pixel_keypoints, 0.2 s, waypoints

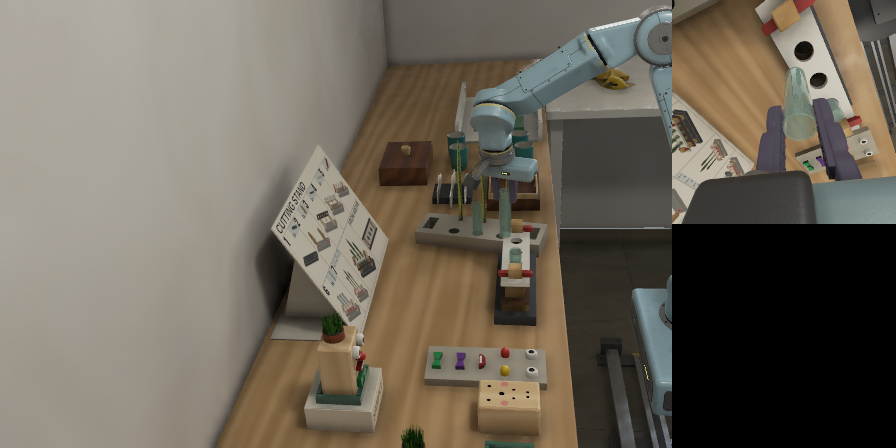R 342 -62 1651, 18 80 57, 85 17 -50, 23. Camera 959, -11 -88 -46

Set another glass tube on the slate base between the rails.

R668391484664464482679467485
